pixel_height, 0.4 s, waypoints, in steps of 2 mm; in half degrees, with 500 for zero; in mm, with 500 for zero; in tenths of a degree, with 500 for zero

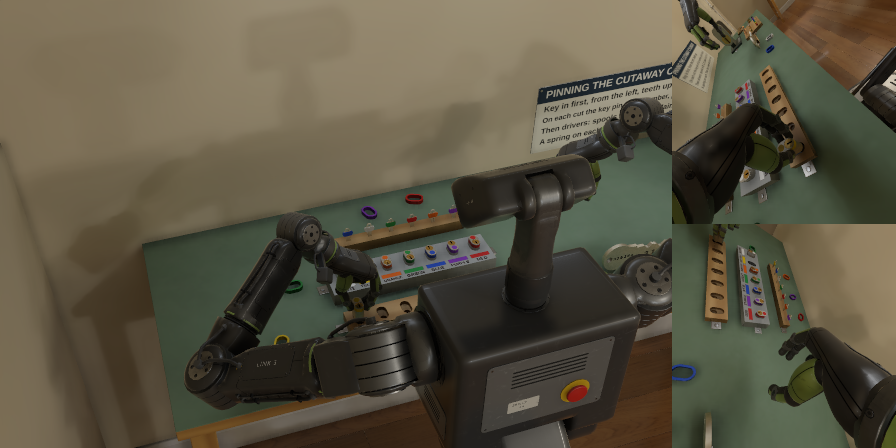R 450 1044 1383, 0 100 0, -95 0 32, 50, tips 15 14 124, 24 79 125, 6 79 125, -10 40 66, -22 39 59. L 1 1135 1165, -1 100 -1, -96 -1 -28, 14, tips 15 -32 124, 24 -61 125, 6 -62 125, -9 -41 57, -21 -41 52. Base. Camera 1998, -2 63 78, 100 4 0

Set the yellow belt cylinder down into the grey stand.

R570192477500500500501t500500500i500500500r500500499l500500500 L358281452500461500486t502484495i499509497m500507497r499498499l500500500 B500500500
